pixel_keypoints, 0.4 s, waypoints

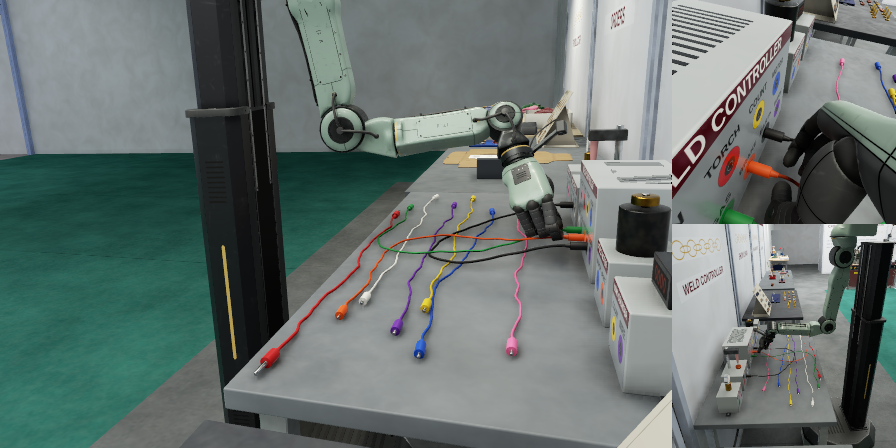R 441 22 1092, 49 85 19, -34 39 -86, 10, tips 22 36 129, 23 77 131, 8 52 89, -14 48 80. Base. Camera 364, -5 -97 -25

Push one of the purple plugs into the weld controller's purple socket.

R658417607674484617679492613t500500500i500500500m500500500r500500499
